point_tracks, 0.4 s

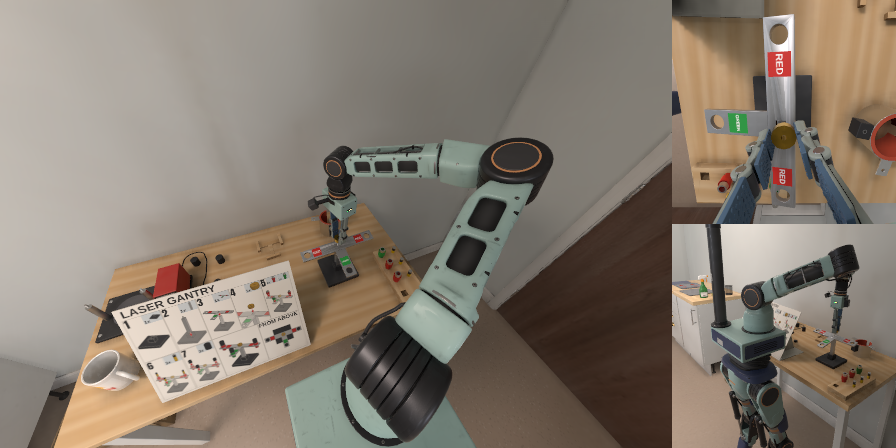R 9 40 772, 0 70 71, -60 -57 56, 28. Base. Camera 784, 0 -70 -71
0: (338.1, 208.5, 0.687)
1: (341.9, 238.9, 0.758)
2: (333.4, 230.5, 0.785)
base: (0.000, 0.000, 0.000)

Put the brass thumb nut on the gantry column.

0: (338.1, 211.5, 0.691)
1: (339.3, 238.7, 0.771)
2: (335.8, 235.2, 0.783)
